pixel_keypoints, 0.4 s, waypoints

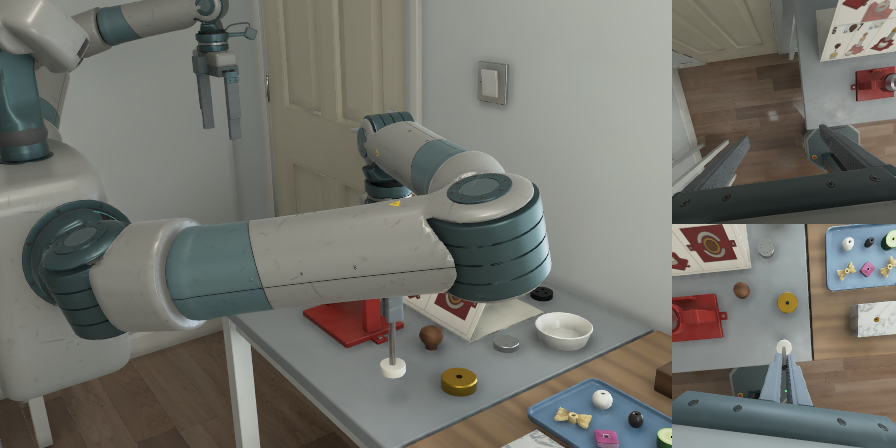R 82 128 1049, 4 94 35, 32 32 -89, 9. L -250 -209 1548, 4 94 35, 54 27 -79, 128. Base. Camera 651, -4 -94 -35

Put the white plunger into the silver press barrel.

R527375583527480575532487584 L380273501400364501372348501 B500500500
